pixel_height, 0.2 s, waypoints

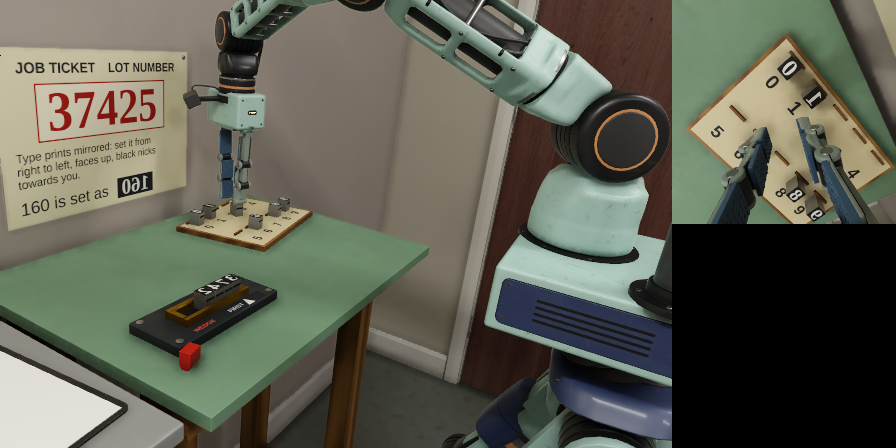R -164 301 984, 0 100 -1, -71 0 71, 32. Base. Camera 377, 3 33 94, 99 -10 0

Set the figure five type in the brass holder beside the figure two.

R234186070501502501500 B500500500
